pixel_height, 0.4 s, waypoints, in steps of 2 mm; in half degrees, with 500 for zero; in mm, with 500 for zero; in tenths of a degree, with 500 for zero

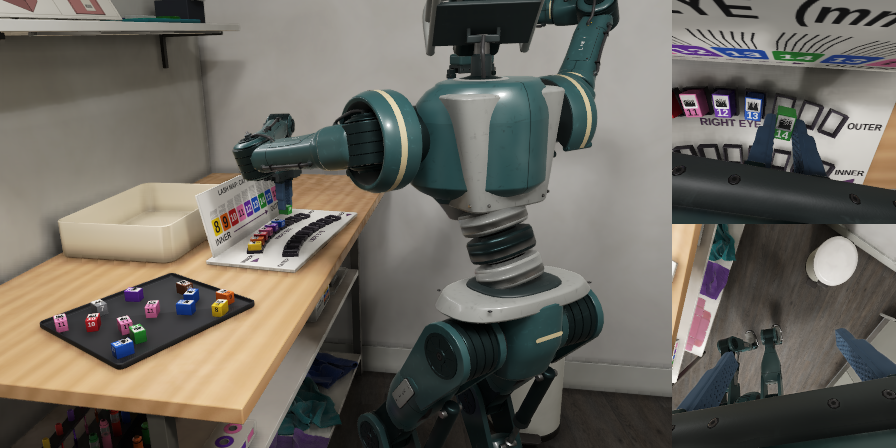R 350 179 1650, 0 100 0, 89 0 46, 110. L -152 426 1583, 0 100 0, 49 0 87, 19. Base. Camera 1314, -1 29 96, 100 4 0

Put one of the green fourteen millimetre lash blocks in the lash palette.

L284210435500500500496 B500500500
